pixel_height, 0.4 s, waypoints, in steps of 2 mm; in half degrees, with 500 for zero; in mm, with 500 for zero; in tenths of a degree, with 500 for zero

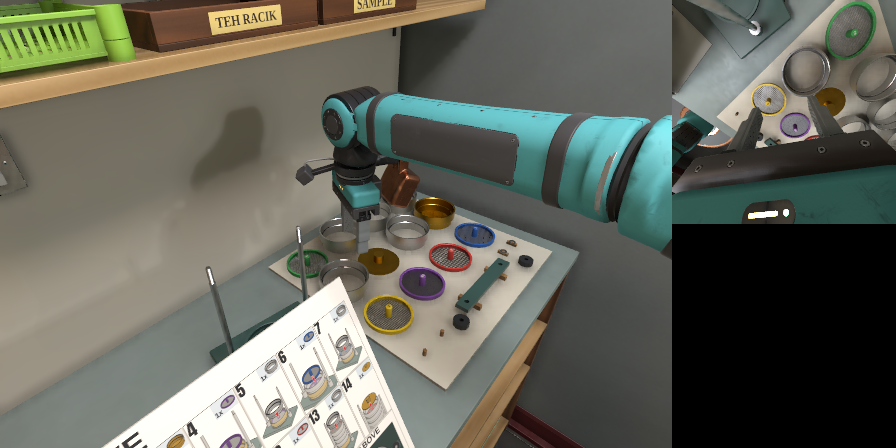R 21 422 588, -1 100 -1, -32 0 95, 64. Base. Camera 1407, -2 56 83, 100 3 0

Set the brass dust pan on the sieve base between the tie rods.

R388217476501408500500 B500500500
